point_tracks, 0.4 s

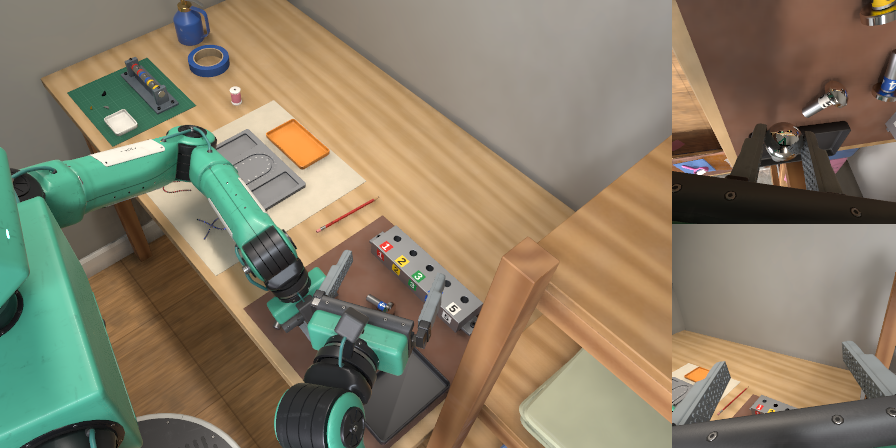R 67 61 747, 40 -68 62, 91 21 -36, 110. L -15 201 1101, 45 73 51, 81 -58 12, 34. Camera 1922, 1 -61 -79
0: (352.3, 350.9, 0.673)
1: (341.4, 259.9, 0.770)
2: (441.0, 285.5, 0.724)
10: (294.5, 288.8, 1.040)
11: (338.6, 324.8, 1.104)
12: (314.5, 342.9, 1.098)

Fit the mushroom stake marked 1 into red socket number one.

0: (352.3, 351.0, 0.673)
1: (341.4, 260.0, 0.770)
2: (441.0, 285.5, 0.724)
10: (300.8, 268.1, 1.037)
11: (342.2, 306.8, 1.099)
12: (332.8, 312.5, 1.102)
